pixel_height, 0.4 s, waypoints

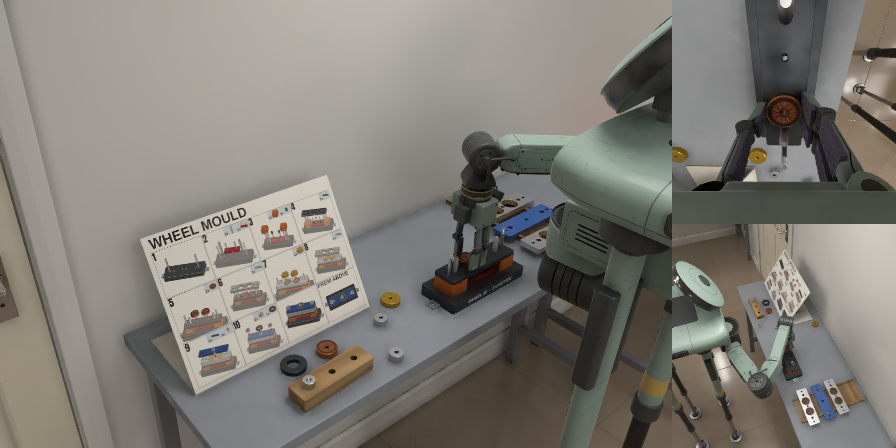R 292 772 1187, -1 100 1, 63 1 -78, 42. Base. Camera 865, 0 50 86, 100 0 0

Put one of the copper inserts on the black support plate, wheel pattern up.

R466256086500500500492 B500500500
